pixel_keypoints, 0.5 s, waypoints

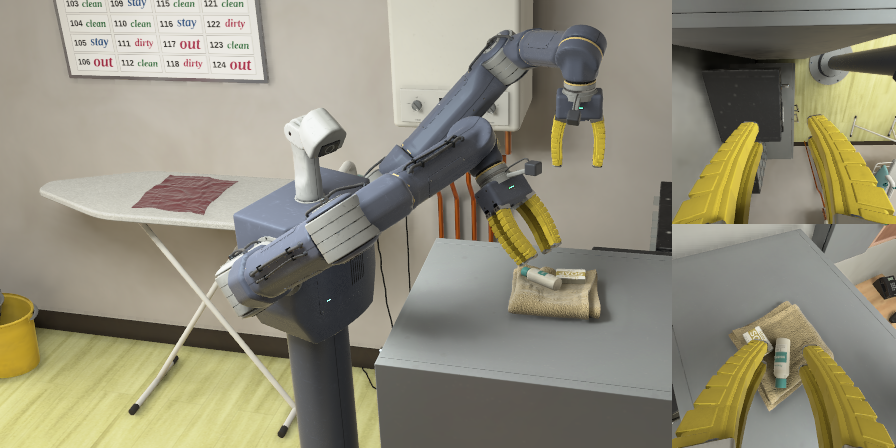R 374 53 1770, 48 86 -19, -78 33 -52, 43. L 505 -131 2015, 8 89 45, -97 -3 24, 60. Camera 946, -8 -89 -44

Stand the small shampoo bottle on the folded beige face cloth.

R666488509710561509691578511 L740324500721405500756406500
